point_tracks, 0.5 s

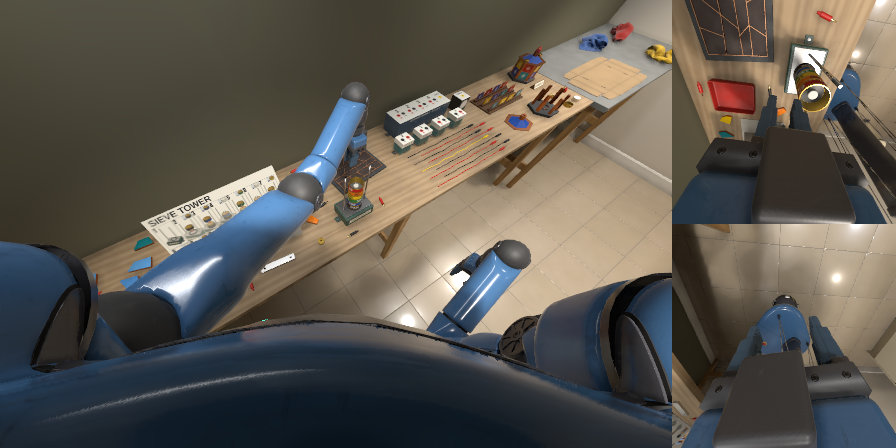R 429 184 745, 0 49 87, 73 60 -33, 69. L 52 -228 795, 0 49 87, 50 76 -42, 22. Base. Camera 840, 0 -48 -87
0: (485.1, 267.0, 0.640)
1: (451.9, 269.5, 0.760)
2: (476.5, 287.5, 0.730)
10: (351.8, 130.1, 0.690)
11: (352.7, 162.6, 0.786)
12: (346.6, 155.1, 0.803)
base: (0.000, 0.000, 0.000)

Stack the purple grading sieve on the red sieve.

0: (485.1, 267.0, 0.640)
1: (451.9, 269.5, 0.759)
2: (476.5, 287.6, 0.730)
10: (331.4, 141.8, 0.722)
11: (344.2, 170.7, 0.820)
12: (319.7, 164.9, 0.834)
